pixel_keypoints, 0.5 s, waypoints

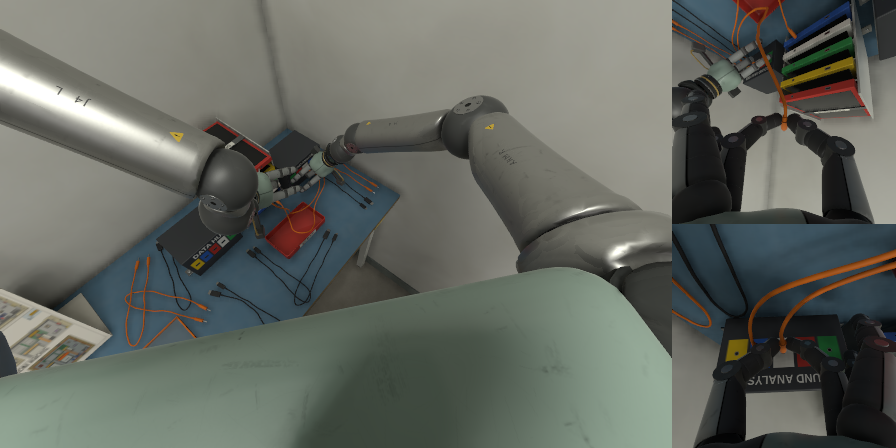R -91 -195 892, -48 8 87, -58 72 -38, 3, tips 0 -13 145, 23 79 144, 0 8 147, -23 79 145. L -183 -98 580, -9 -33 94, -99 12 -5, 3, tips 0 12 144, 23 -87 141, 0 -9 146, -23 -84 143. Base. Camera 756, 0 -48 -88

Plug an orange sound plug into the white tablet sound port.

R487403499474416496472419501t500515493i500500500m500478487r500500500 L411454500420439500427437500t500486494i500500500m500521489r500495497 B500500500
